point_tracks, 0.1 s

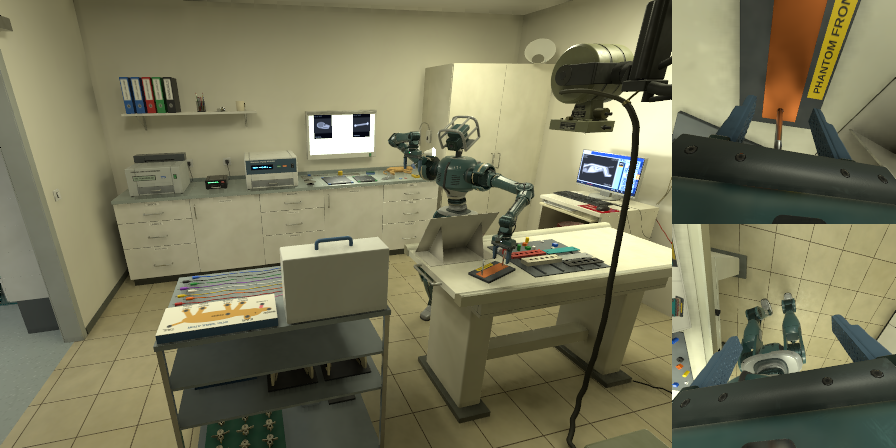R 508 -371 2341, 2 94 34, -62 -26 74, 110. L 876 186 1863, 1 94 34, -52 -28 81, 65. Base. Camera 876, -1 -94 -34
0: (412.2, 149.2, 2.301)
1: (418.9, 168.7, 2.293)
2: (403.7, 166.0, 2.389)
10: (503.3, 237.0, 1.823)
11: (492.8, 255.1, 1.898)
12: (507.4, 260.9, 1.829)
base: (0.000, 0.000, 0.000)

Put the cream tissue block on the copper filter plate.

0: (412.3, 149.1, 2.301)
1: (418.9, 168.7, 2.293)
2: (403.7, 166.0, 2.389)
10: (509.5, 233.6, 1.850)
11: (499.4, 251.5, 1.927)
12: (513.2, 257.3, 1.855)
